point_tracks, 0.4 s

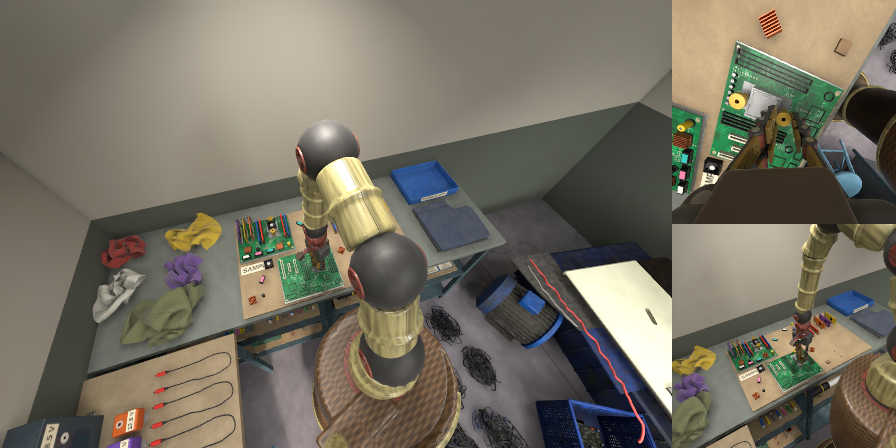R -70 172 1058, 0 59 81, 68 59 -43, 22. Base. Camera 1044, 0 -59 -81
0: (316.9, 249.2, 0.961)
1: (315.3, 260.2, 1.067)
2: (321.7, 266.8, 1.049)
base: (0.000, 0.000, 0.000)

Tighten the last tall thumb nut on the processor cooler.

0: (316.6, 249.0, 0.961)
1: (319.1, 261.3, 1.064)
2: (317.8, 265.4, 1.053)
